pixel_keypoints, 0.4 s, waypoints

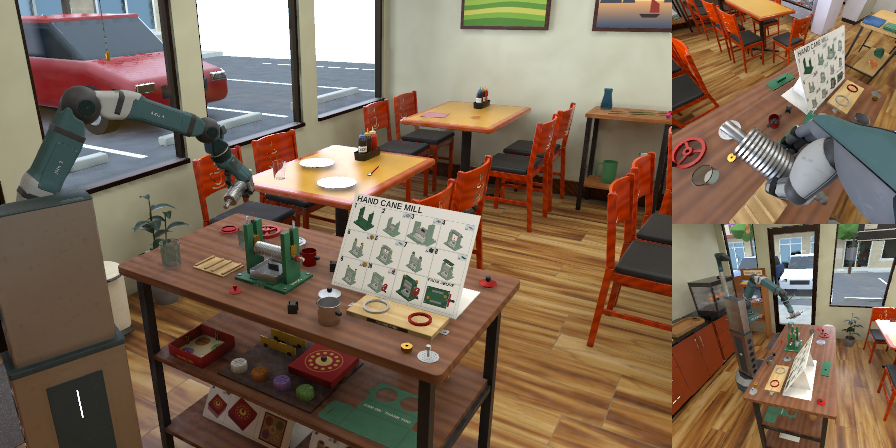R -313 -113 1934, -21 59 78, 90 43 -8, 38, tips 13 22 124, 24 74 126, 7 75 126. Base. Camera 878, -2 -93 -36

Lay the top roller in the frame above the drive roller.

R407418484404441493413455489t508544481i498476493m499477491 B500500500
